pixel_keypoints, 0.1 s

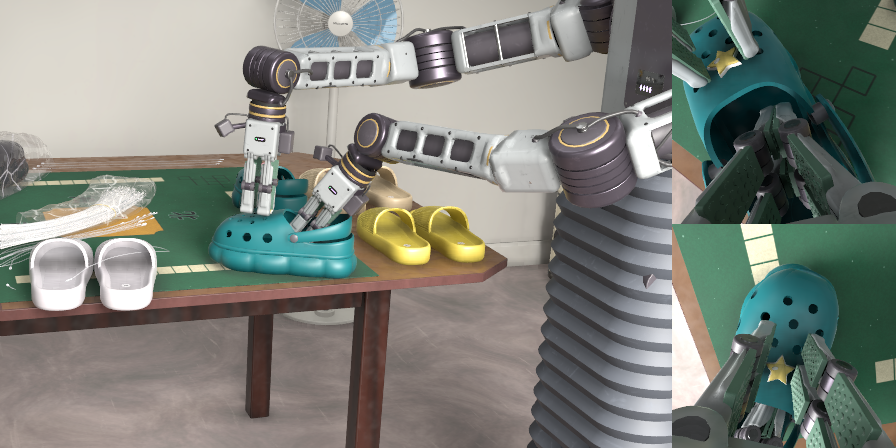R -136 -40 1816, -12 96 27, 13 -25 96, 27. L -58 13 1826, -59 67 45, 41 -23 88, 0. Camera 585, 6 -96 -28

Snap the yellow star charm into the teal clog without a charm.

R427363500417469499425458503 L506453501469521502463526500
